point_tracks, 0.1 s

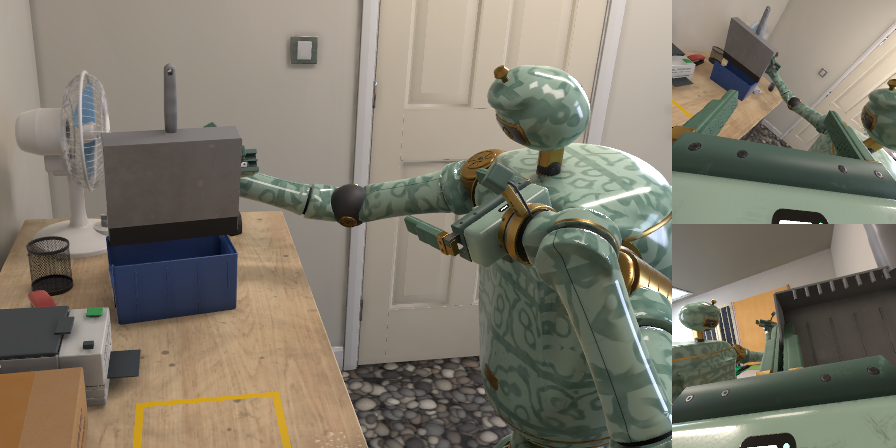R -185 -135 1412, 31 -16 -94, -94 9 -33, 3. L 145 -29 947, -51 -28 81, 80 -51 33, 110. Camera 1585, 4 -92 -38
0: (225.4, 165.9, 1.524)
1: (242.7, 150.9, 1.416)
2: (230.8, 151.6, 1.408)
10: (517.1, 227.3, 0.849)
11: (487.4, 175.0, 0.968)
12: (410.4, 226.4, 0.926)

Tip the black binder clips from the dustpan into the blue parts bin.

0: (225.7, 166.4, 1.523)
1: (242.5, 151.1, 1.415)
2: (232.1, 151.6, 1.408)
10: (517.4, 227.4, 0.849)
11: (487.7, 175.1, 0.968)
12: (410.6, 226.4, 0.925)
